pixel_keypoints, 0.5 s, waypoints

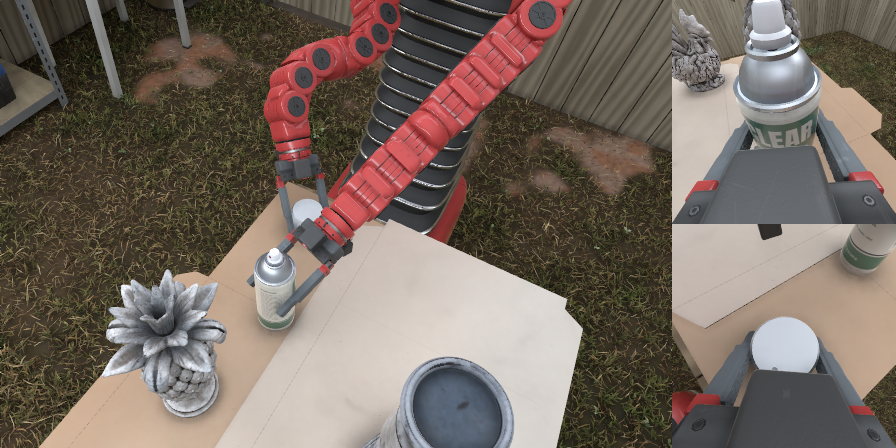R -55 1 1015, 18 96 19, -93 23 -28, 64. L -111 117 826, -69 71 -12, -69 -60 40, 65. Camera 1544, 8 -61 -79

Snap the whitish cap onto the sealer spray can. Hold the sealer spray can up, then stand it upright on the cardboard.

R461397466490479466455492468 L487520490422576488451621492
